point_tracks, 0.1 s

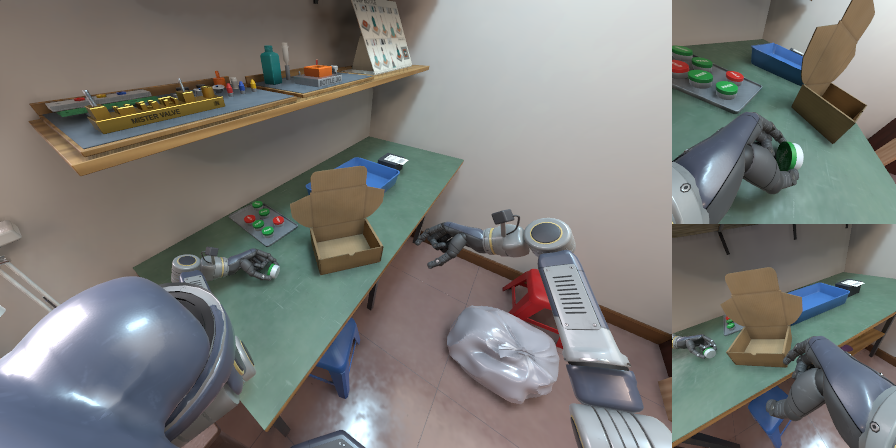R 232 73 586, -70 59 39, -13 -65 75, 41, tips 15 8 124, 15 85 126, 7 43 75, -10 40 66, -21 39 60. L -212 152 747, 83 51 22, -19 64 -75, 25, tips 15 -18 124, 15 -73 125, 7 -44 68, -10 -40 61, -21 -40 54. Base. Head 31 40. Camera 626, 0 -76 -65
0: (468.0, 223.5, 0.539)
1: (430.0, 260.2, 0.563)
2: (419.9, 242.7, 0.609)
3: (0.015, 0.008, 0.124)
4: (0.015, 0.085, 0.126)
5: (0.007, 0.043, 0.075)
6: (-0.010, 0.040, 0.066)
7: (-0.021, 0.039, 0.060)
10: (236.8, 251.7, 0.721)
11: (267.8, 274.7, 0.730)
12: (273.3, 263.9, 0.763)
13: (0.015, -0.018, 0.124)
14: (0.015, -0.073, 0.125)
15: (0.007, -0.044, 0.068)
16: (-0.010, -0.040, 0.061)
17: (-0.021, -0.040, 0.054)
base: (0.000, 0.000, 0.000)
head: (0.548, 0.706)

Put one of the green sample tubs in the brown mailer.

0: (468.0, 223.6, 0.539)
1: (430.0, 260.2, 0.563)
2: (419.8, 242.7, 0.609)
5: (0.007, 0.043, 0.074)
10: (236.4, 251.2, 0.718)
11: (268.4, 272.5, 0.733)
12: (272.1, 265.2, 0.755)
13: (0.016, -0.032, 0.122)
14: (0.017, -0.059, 0.122)
15: (0.007, -0.044, 0.065)
16: (-0.010, -0.040, 0.058)
17: (-0.021, -0.040, 0.052)
